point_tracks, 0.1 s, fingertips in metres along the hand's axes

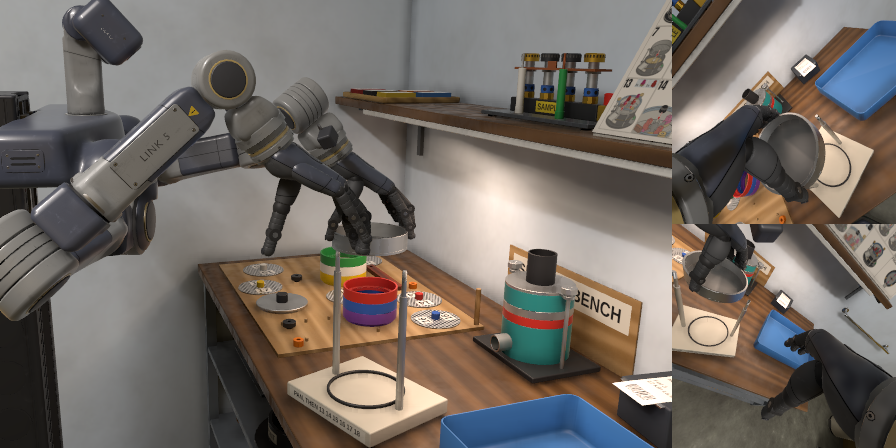R -28 27 877, -2 97 24, 97 -4 24, 96, tips 15 -12 123, 21 106 124, 4 106 125, -13 107 122, -28 104 102. L 56 18 1110, -2 97 24, -99 2 -16, 96, tips 15 19 120, 21 -114 120, 4 -113 123, -12 -109 121, -28 -103 103. Base. Camera 589, 2 -97 -24
0: (314.0, 151.0, 0.849)
1: (268.4, 245.9, 0.863)
2: (356.2, 241.4, 0.892)
3 thumb: (0.015, -0.012, 0.123)
4 index: (0.021, 0.106, 0.124)
5 middle: (0.004, 0.106, 0.125)
6 ring: (-0.013, 0.107, 0.122)
7 little: (-0.028, 0.104, 0.102)
10: (371.4, 160.9, 1.082)
11: (334.2, 234.7, 1.101)
12: (403.6, 233.0, 1.119)
13 thumb: (0.015, 0.019, 0.120)
14 index: (0.021, -0.114, 0.120)
15 middle: (0.004, -0.113, 0.123)
16 ring: (-0.012, -0.109, 0.121)
17 little: (-0.028, -0.103, 0.103)
base: (0.000, 0.000, 0.000)

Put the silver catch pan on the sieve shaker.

0: (313.9, 151.1, 0.849)
1: (268.4, 246.0, 0.863)
2: (356.1, 241.5, 0.892)
10: (370.9, 160.5, 1.083)
11: (333.6, 234.3, 1.102)
12: (403.1, 232.7, 1.120)
13 thumb: (0.010, -0.004, 0.124)
14 index: (0.018, -0.091, 0.126)
15 middle: (0.005, -0.099, 0.125)
16 ring: (-0.010, -0.098, 0.124)
17 little: (-0.029, -0.104, 0.102)
